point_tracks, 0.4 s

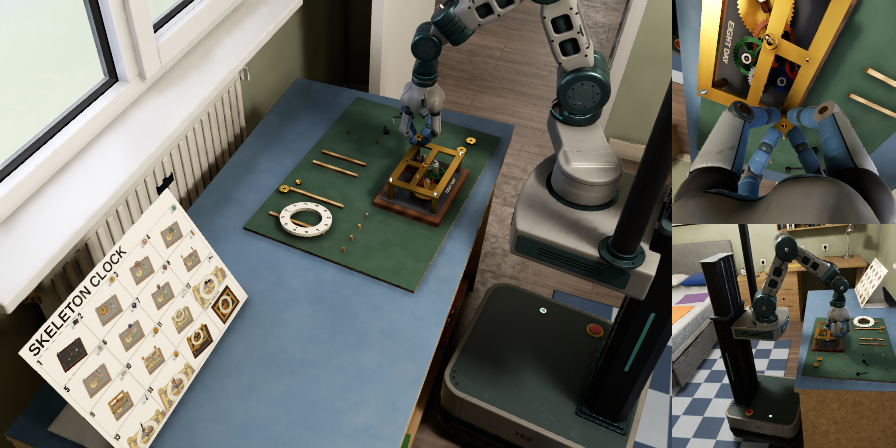R 208 -223 1712, 0 72 70, -65 -53 55, 19, tips 0 -19 157, 19 0 157, 0 19 157, -19 0 157. Base. Camera 1139, 0 -72 -70
0: (421.8, 94.1, 1.629)
1: (423.5, 138.2, 1.701)
2: (412.3, 131.0, 1.723)
3: (0.000, -0.019, 0.157)
4: (0.019, 0.000, 0.157)
5: (0.000, 0.019, 0.157)
6: (-0.019, 0.000, 0.157)
base: (0.000, 0.000, 0.000)

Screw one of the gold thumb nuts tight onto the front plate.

0: (422.1, 94.2, 1.630)
1: (417.5, 137.7, 1.704)
2: (418.6, 132.0, 1.721)
3: (0.000, -0.014, 0.155)
4: (0.007, 0.003, 0.151)
5: (-0.001, 0.006, 0.151)
6: (-0.007, 0.003, 0.151)
